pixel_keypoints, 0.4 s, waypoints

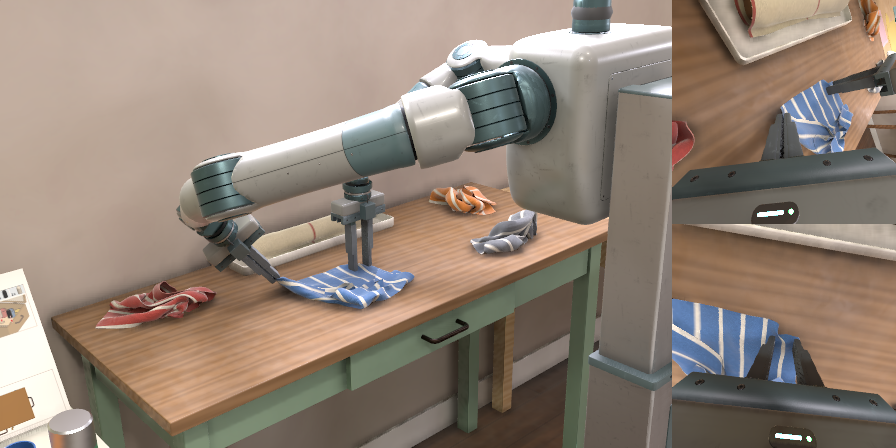R 58 93 1907, 4 94 34, 78 -25 58, 33. L -144 115 1790, 53 56 64, 75 -66 -5, 2. Base. Camera 1622, -4 -94 -34

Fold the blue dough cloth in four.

R521490500515564502530556500 L403532500438571500433579500 B500500500
